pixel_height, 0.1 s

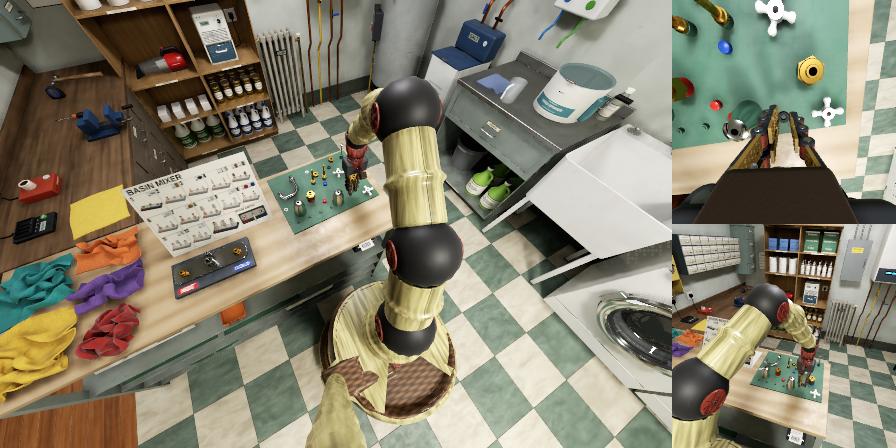R 74 794 643, 0 100 -1, 93 0 37, 17. Base. Camera 860, 0 87 50, 100 0 0

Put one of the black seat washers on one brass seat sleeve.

R349183106500500500493 B500500500
